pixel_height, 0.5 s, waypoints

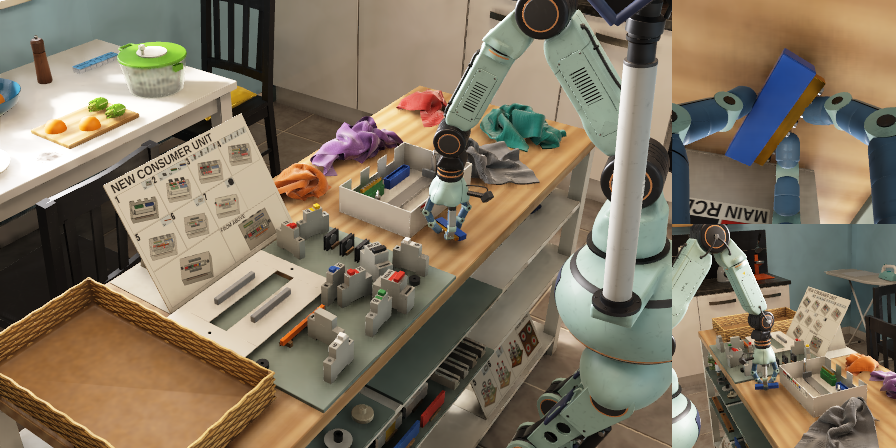R 261 1039 1587, 4 100 3, -82 5 -56, 31, tips 0 -29 147, 16 13 144, -16 13 144. Base. Camera 1074, 0 54 84, 100 0 0

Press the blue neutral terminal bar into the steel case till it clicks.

R446230032500500500486t500511497i495494497m505494497 B500500500
